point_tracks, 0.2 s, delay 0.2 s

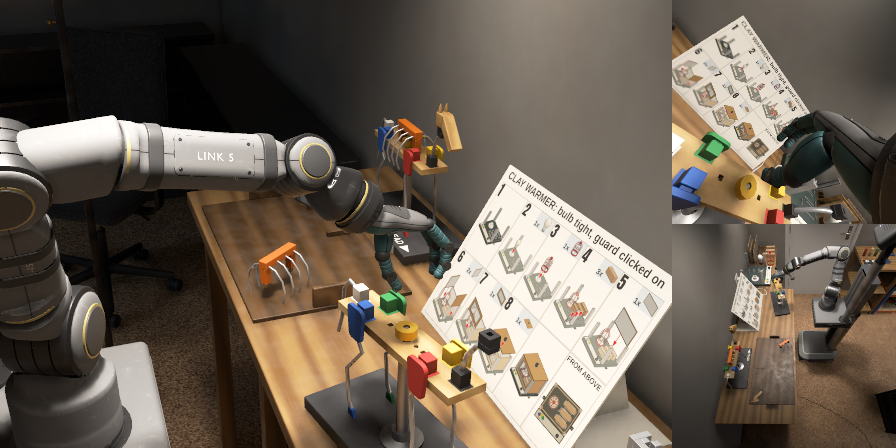R 99 64 988, 24 89 38, 93 -33 19, 41, tips 13 13 105, 20 66 105, 5 66 105. Base. Camera 761, 0 -90 -44
0: (394.7, 186.8, 0.942)
1: (392.7, 282.9, 0.983)
2: (436.8, 266.4, 0.994)
3: (0.013, 0.013, 0.105)
4: (0.020, 0.066, 0.105)
5: (0.005, 0.066, 0.105)
base: (0.000, 0.000, 0.000)

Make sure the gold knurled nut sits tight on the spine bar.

0: (408.9, 216.8, 0.938)
1: (384.7, 309.4, 0.979)
2: (428.1, 299.1, 1.000)
3: (0.013, 0.012, 0.105)
